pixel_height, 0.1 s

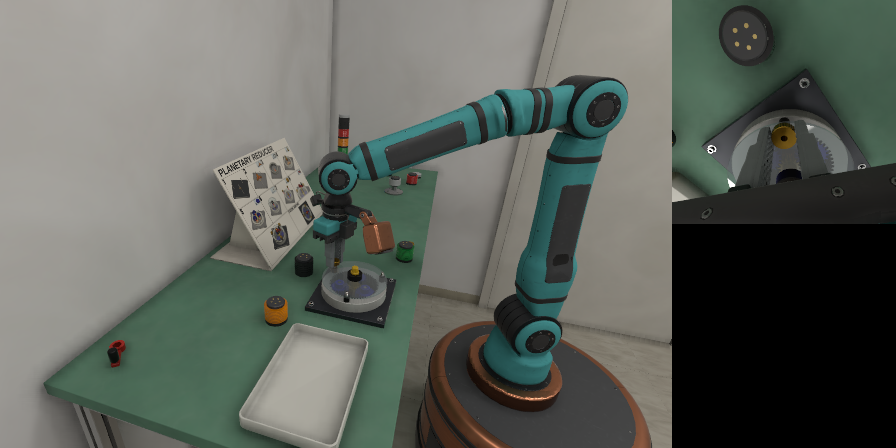R 13 466 784, 0 100 0, 64 0 77, 24. Camera 537, 1 42 91, 100 -4 0

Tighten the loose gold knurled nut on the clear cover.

R334259071500568500476
